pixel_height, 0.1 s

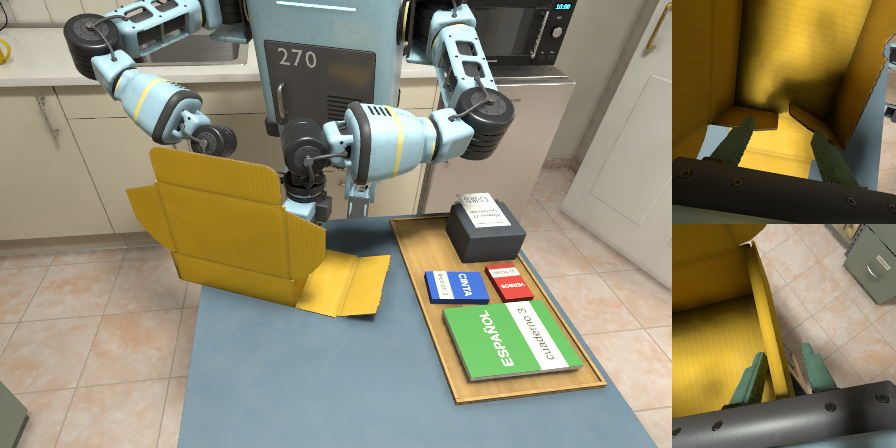R -261 592 639, -16 90 -40, -96 -5 29, 42. L -42 530 569, -1 100 0, 28 0 96, 69. Base. Camera 612, 2 64 77, 100 -3 0

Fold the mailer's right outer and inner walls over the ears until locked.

R203222063503499496503 L306236102500492502492 B500500500
